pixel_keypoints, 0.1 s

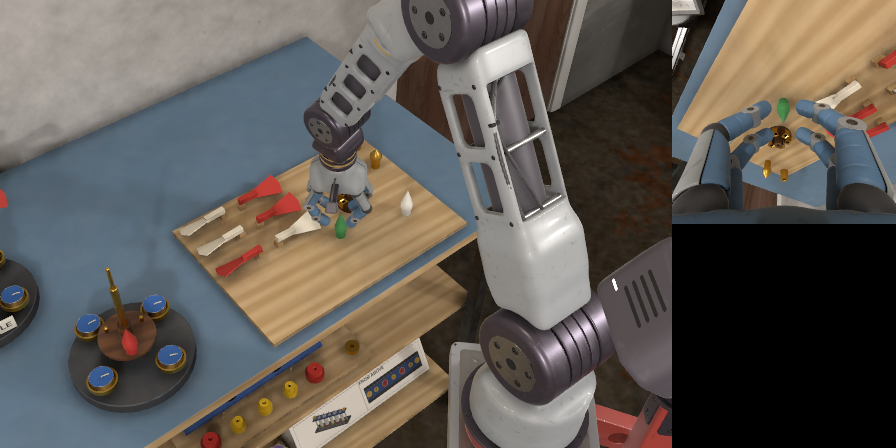R 5 -22 1418, 2 55 83, -99 -8 7, 26, tips 18 -21 147, 18 21 146, -18 22 147, -18 -21 146. Camera 1906, 0 -69 -73

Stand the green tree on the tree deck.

R501426506516490505488486506t500500500i500500500m500499499r500500500
